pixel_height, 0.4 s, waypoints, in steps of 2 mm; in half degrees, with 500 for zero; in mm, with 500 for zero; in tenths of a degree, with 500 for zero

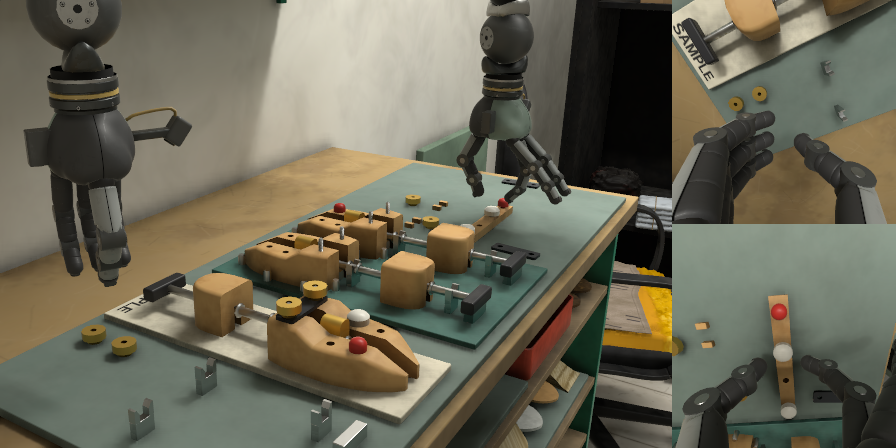R 250 353 1130, 0 100 0, 84 0 -54, 34, tips 0 -27 145, 23 102 129, 0 25 147, -23 102 129. L -220 281 665, 0 100 0, 49 0 -87, 20, tips 0 19 145, 23 -18 147, 0 -18 147, -23 -18 147. Base. Camera 1320, 0 34 94, 100 -1 0

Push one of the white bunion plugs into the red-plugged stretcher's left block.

R491207468500500500501t500500500i500500500m500500500r500500501 L102260519500500500499t500500500i500500500m500500500r500500500 B500500500
